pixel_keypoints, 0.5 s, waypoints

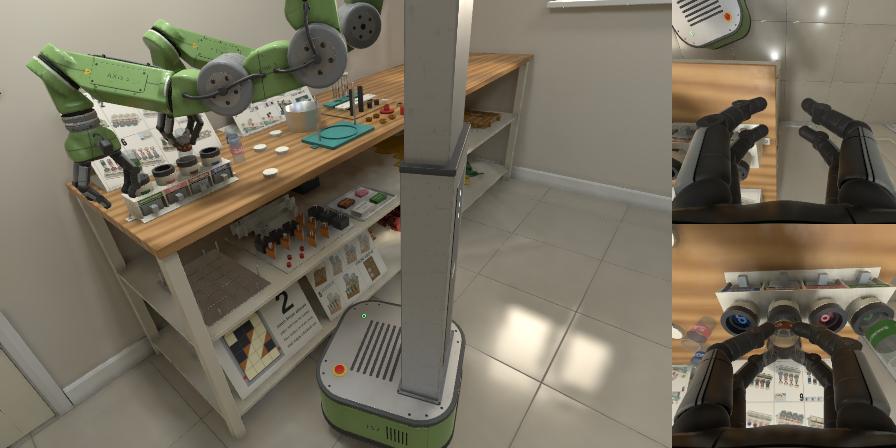R -416 -229 1045, -11 73 68, -67 45 -59, 17, tips 19 -16 146, 18 17 145, -18 16 146, -18 -16 145. L -475 -62 828, 10 84 53, -66 45 -60, 37, tips 18 27 147, 18 -27 147, -18 -27 147, -18 27 146. Base. Camera 1333, -9 -84 -53

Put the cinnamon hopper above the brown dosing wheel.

R331310531348374508341378517t498519492i502474488m502475488r502525488 L256376500269463502292448498i500500500m500500500r500499500 B500500500
